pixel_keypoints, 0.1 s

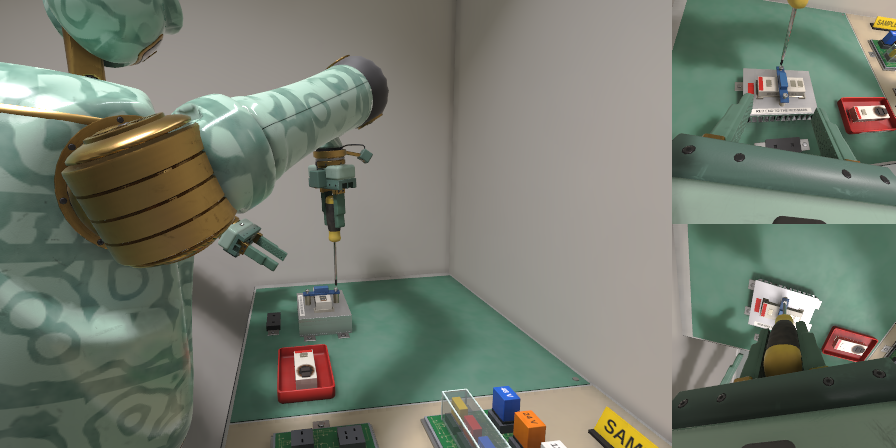R -4 -7 870, 7 97 22, 59 14 -79, 29. L -132 79 894, 84 55 0, -12 19 -97, 70. Base. Camera 388, -3 -98 -19

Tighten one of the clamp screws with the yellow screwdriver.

R495411498493493483502494518 L396508500 B500500500
